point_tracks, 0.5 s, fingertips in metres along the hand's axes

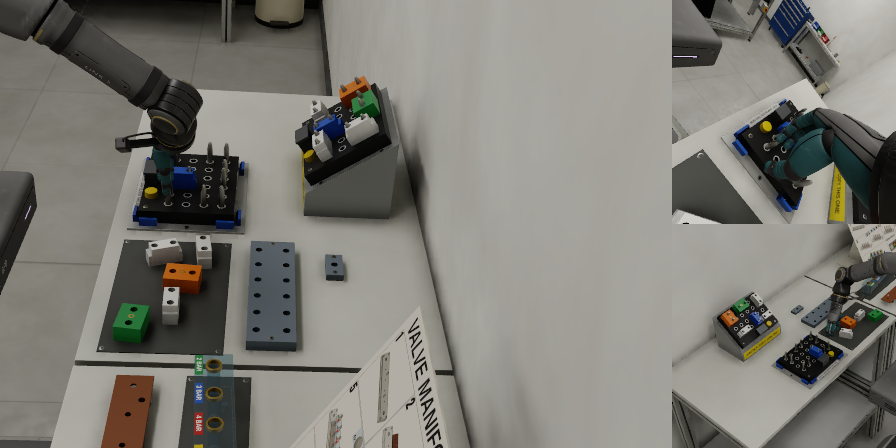R -278 -69 1498, -7 83 55, -21 -55 81, 29, tips 12 18 105, 18 60 105, 3 61 105. Base. Camera 880, 8 -83 -55
0: (162.0, 114.7, 1.432)
1: (165.1, 188.8, 1.478)
2: (163.1, 173.2, 1.517)
3 thumb: (0.012, 0.018, 0.105)
4 index: (0.018, 0.060, 0.105)
5 middle: (0.003, 0.061, 0.105)
base: (0.000, 0.000, 0.000)

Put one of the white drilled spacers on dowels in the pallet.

0: (160.4, 158.4, 1.369)
1: (166.4, 233.9, 1.416)
2: (158.6, 217.1, 1.453)
base: (0.000, 0.000, -0.001)
